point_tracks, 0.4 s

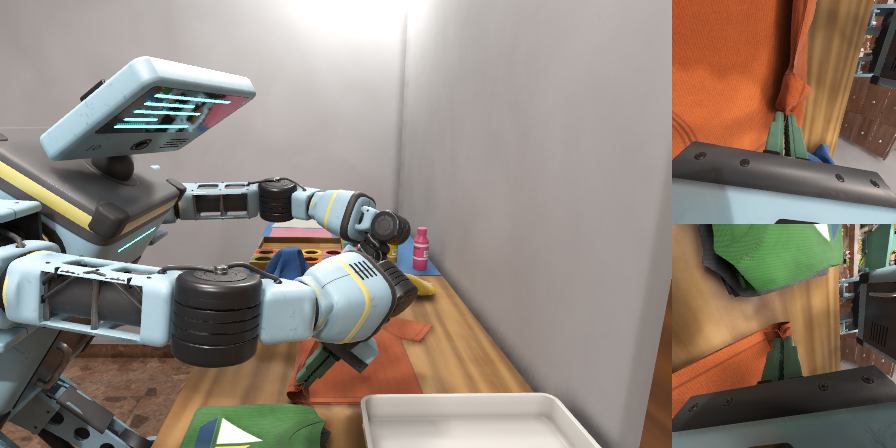R -51 258 757, -66 74 14, -75 -64 -17, 3. L 1 177 1018, -57 80 17, -81 -59 7, 4. Base. Camera 455, 2 -98 -22
0: (352.1, 326.2, 0.739)
1: (310.0, 380.5, 0.759)
2: (299.7, 372.6, 0.755)
10: (366.4, 259.1, 0.998)
11: (331.3, 297.9, 1.018)
12: (339.9, 304.3, 1.017)
base: (0.000, 0.000, 0.000)

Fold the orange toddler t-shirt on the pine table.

0: (352.1, 326.3, 0.739)
1: (310.4, 380.9, 0.759)
2: (299.2, 372.4, 0.755)
10: (370.4, 267.6, 1.002)
11: (335.0, 305.7, 1.023)
12: (344.1, 312.7, 1.020)
